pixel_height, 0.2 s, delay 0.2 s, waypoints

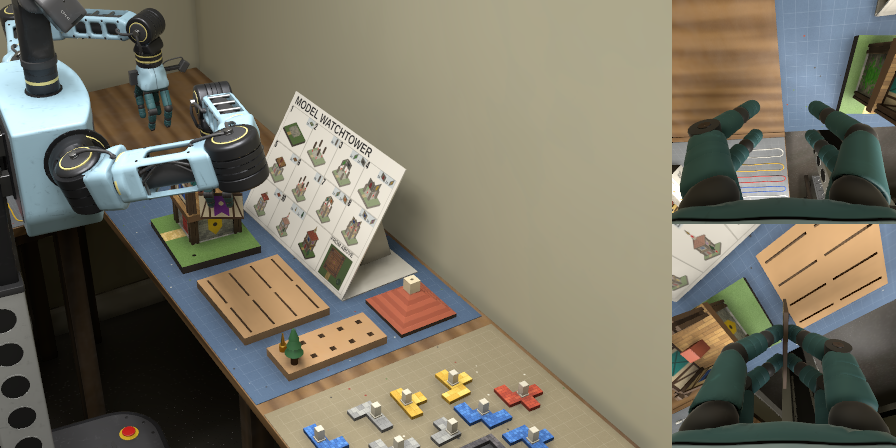R -232 1115 1821, 0 100 -1, 1 -1 -100, 0, tips 19 -5 131, 19 8 131, -19 7 131, -19 -6 130. L -416 1115 2184, 0 100 0, 45 0 -89, 50, tips 19 33 131, 19 -33 131, -19 -33 131, -19 33 131. Base. Camera 1305, 0 54 84, 100 0 0

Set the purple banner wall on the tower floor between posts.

R210159225501450500500t500531478i500459463m500457461r500539464 L154116190500500500501t500500501i500500500m500501500r500499500 B500500500
